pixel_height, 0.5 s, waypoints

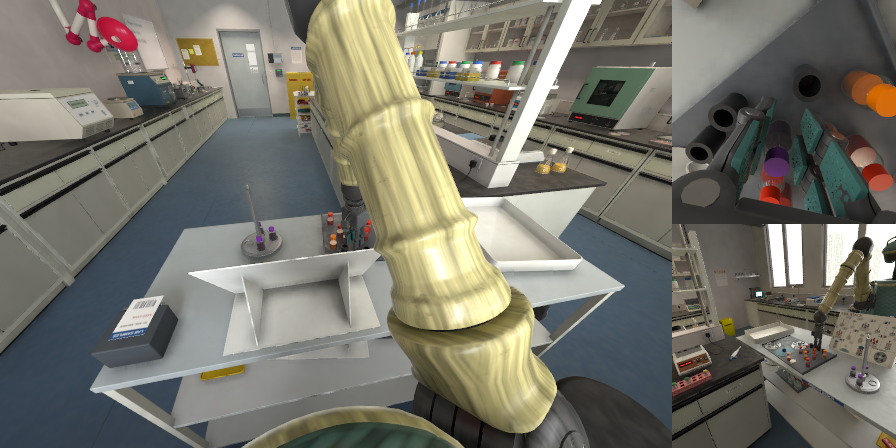R 71 554 659, 5 100 5, -68 0 73, 28. Base. Head -37 36. Camera 607, 0 59 81, 100 0 0

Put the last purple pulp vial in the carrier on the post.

R340230115500503500484 B500500500
